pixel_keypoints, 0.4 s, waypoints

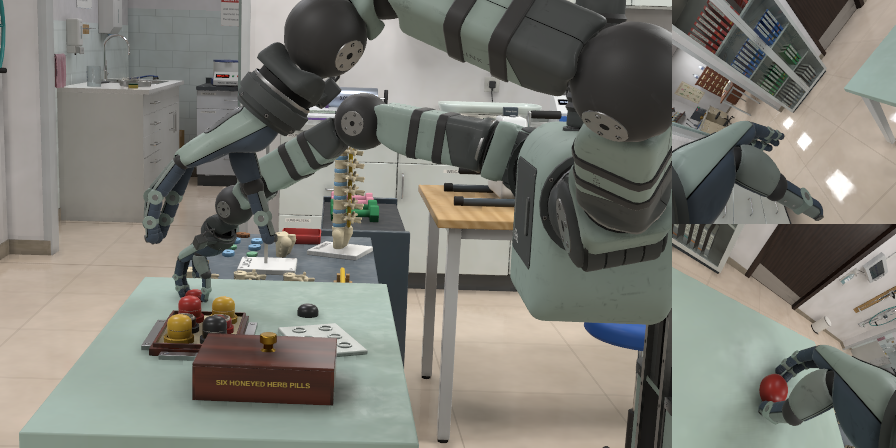R -262 128 1767, -1 98 20, -77 -13 62, 37, tips 13 13 105, 20 64 105, 5 62 106, -9 34 55. L -110 7 861, -3 98 19, 100 4 -3, 81, tips 13 10 103, 18 -89 104, 3 -89 105, -11 -90 102. Base. Camera 482, 3 -98 -19

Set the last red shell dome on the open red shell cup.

R357490495366587499352581493t500501500i500491500m500498500r500500500 L378310500 B499500500
